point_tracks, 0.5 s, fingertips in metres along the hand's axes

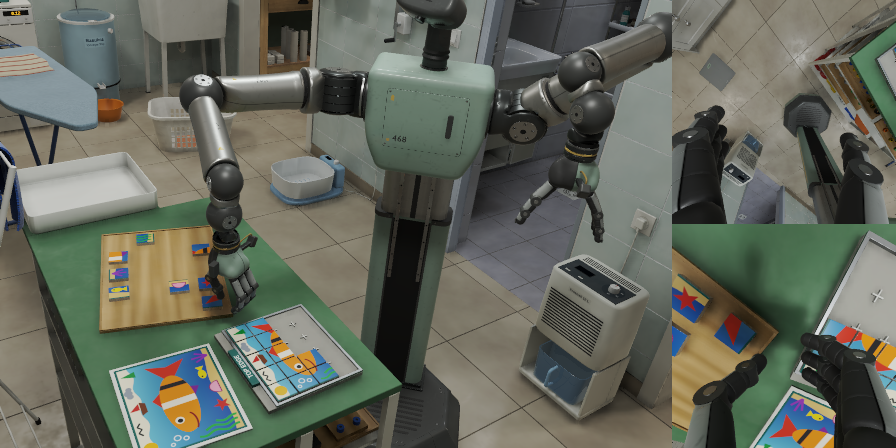R -246 172 1501, -3 83 56, 87 30 -39, 39, tips 0 -29 145, 23 28 147, 0 28 147, -23 28 147. L 447 -1 1286, -7 86 51, -98 -16 14, 126, tips 0 76 145, 23 -74 147, 0 -74 147, -23 -74 147. Base. Camera 1003, 7 -86 -51
0: (226.4, 255.7, 1.434)
1: (219.3, 292.4, 1.513)
2: (239.8, 301.3, 1.489)
3 thumb: (0.000, -0.029, 0.145)
4 index: (0.023, 0.028, 0.147)
5 middle: (0.000, 0.028, 0.147)
6 ring: (-0.023, 0.028, 0.147)
10: (574.4, 168.1, 1.224)
11: (521.5, 216.3, 1.296)
12: (596.5, 228.3, 1.276)
13 thumb: (0.000, 0.076, 0.145)
14 index: (0.023, -0.074, 0.147)
15 middle: (0.000, -0.074, 0.147)
16 ring: (-0.023, -0.074, 0.147)
base: (0.000, 0.000, 0.000)

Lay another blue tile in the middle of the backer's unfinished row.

0: (184.0, 232.8, 1.501)
1: (174.0, 270.1, 1.572)
2: (196.7, 275.8, 1.564)
4 index: (0.023, 0.027, 0.147)
10: (574.1, 168.1, 1.225)
11: (521.2, 216.3, 1.296)
12: (596.2, 228.2, 1.276)
